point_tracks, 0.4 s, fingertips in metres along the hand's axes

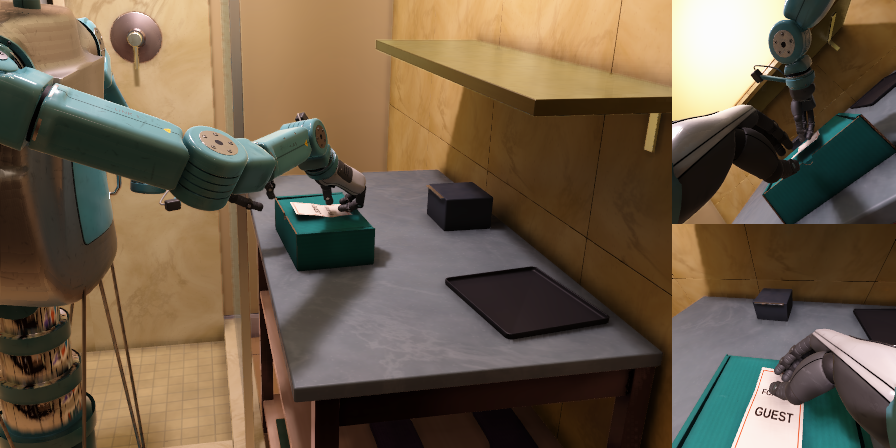R 2 -46 1383, -23 49 84, 97 18 15, 11, tips 15 33 124, 21 60 125, 4 59 124. L -144 -49 1350, 68 59 43, -68 73 7, 17, tips 15 -31 124, 21 -63 125, 4 -63 125. Base. Camera 526, 1 -94 -34
0: (350.5, 167.3, 1.281)
1: (328.5, 198.8, 1.380)
2: (343.4, 201.7, 1.385)
3 thumb: (0.015, 0.033, 0.124)
4 index: (0.021, 0.060, 0.125)
5 middle: (0.004, 0.059, 0.124)
10: (216.0, 159.5, 1.298)
11: (255.8, 204.8, 1.351)
12: (268.4, 191.0, 1.349)
13 thumb: (0.015, -0.031, 0.124)
14 index: (0.021, -0.063, 0.125)
15 middle: (0.004, -0.063, 0.125)
base: (0.000, 0.000, 0.000)

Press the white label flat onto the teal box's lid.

0: (350.8, 172.0, 1.284)
1: (326.4, 202.8, 1.382)
2: (345.3, 206.7, 1.388)
3 thumb: (0.015, 0.034, 0.124)
5 middle: (0.003, 0.076, 0.130)
10: (217.9, 159.8, 1.300)
11: (257.5, 205.1, 1.353)
12: (270.1, 191.3, 1.351)
